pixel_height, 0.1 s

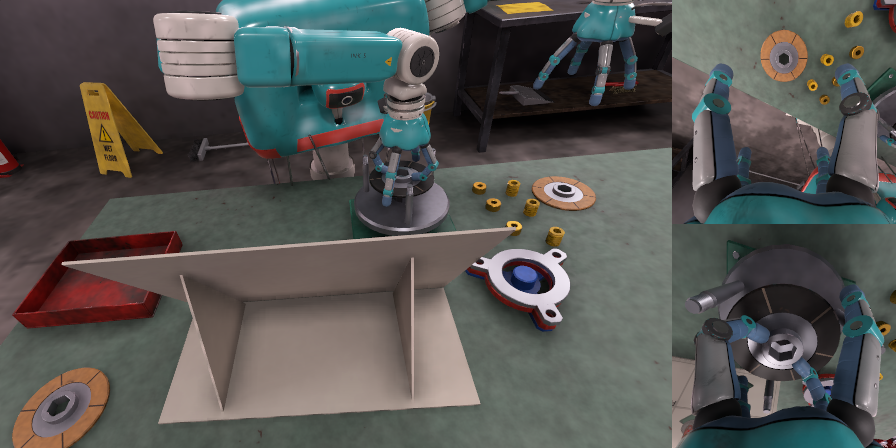R 92 380 572, 0 100 1, 88 0 -47, 37, tips 0 -28 111, 76 0 121, 0 22 111, -80 0 120. L 423 265 661, 0 100 1, -22 1 -98, 126, tips 0 72 123, 72 0 124, 0 -72 123, -73 0 123. Base. Camera 490, -6 64 76, 100 9 0

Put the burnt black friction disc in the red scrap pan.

R403164137500500500485t500507497i499500500m500489494r502500501 L582082226t500500500i500500501m500500500r500500500 B500500500
